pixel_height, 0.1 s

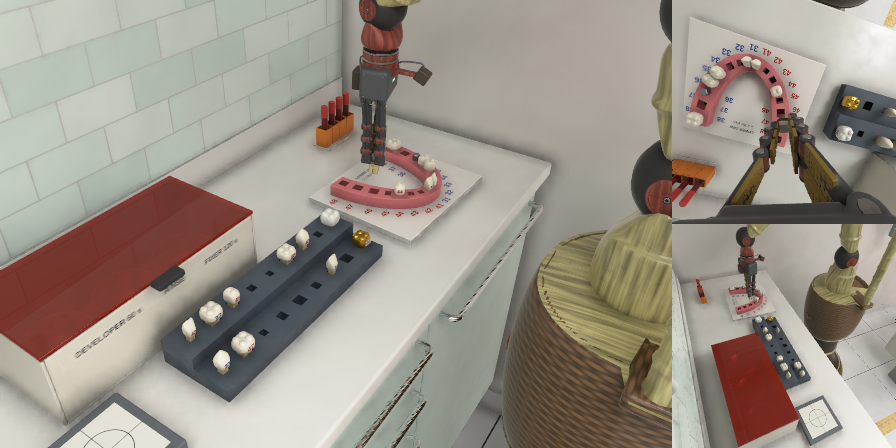R 78 577 1056, -1 100 -1, -30 -1 -96, 15. Camera 710, 0 58 82, 100 0 0

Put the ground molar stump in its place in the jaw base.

R375155120501503500485
